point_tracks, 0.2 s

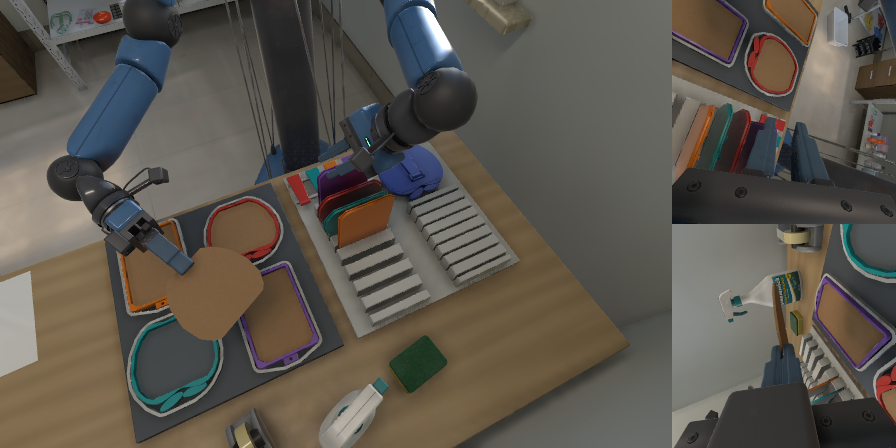R -251 68 589, 77 64 3, -26 27 93, 1. L -6 -102 609, -64 23 74, -47 -88 -13, 20. Base. Camera 741, 0 -49 -87
0: (125.0, 217.5, 0.586)
1: (181.4, 262.9, 0.579)
2: (183.1, 265.1, 0.599)
10: (383.2, 133.7, 0.521)
11: (325.7, 152.2, 0.607)
12: (336.7, 173.4, 0.612)
base: (0.000, 0.000, 0.000)

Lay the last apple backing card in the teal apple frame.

0: (119.9, 237.4, 0.592)
1: (164.5, 295.3, 0.595)
2: (166.5, 293.9, 0.614)
10: (368.3, 121.3, 0.530)
11: (329.1, 151.3, 0.633)
12: (340.6, 170.5, 0.629)
